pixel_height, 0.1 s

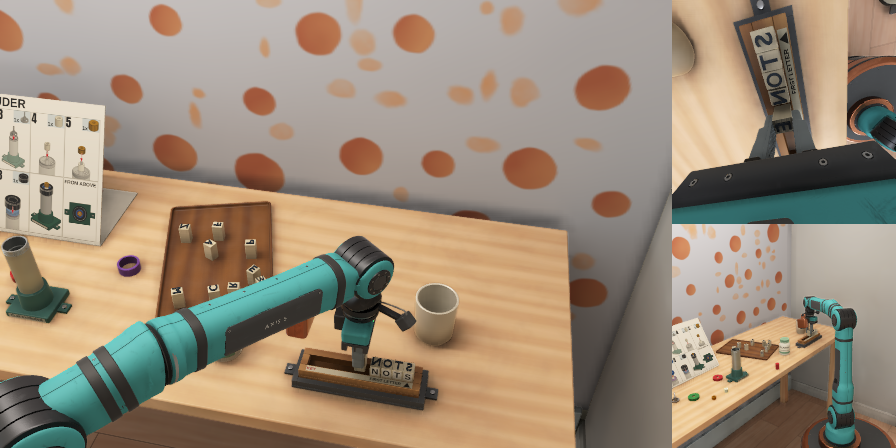R 35 1037 840, 0 100 0, -22 0 -98, 22. Camera 1118, -1 65 76, 100 1 0

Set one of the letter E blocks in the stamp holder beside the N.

R361356076500500500478
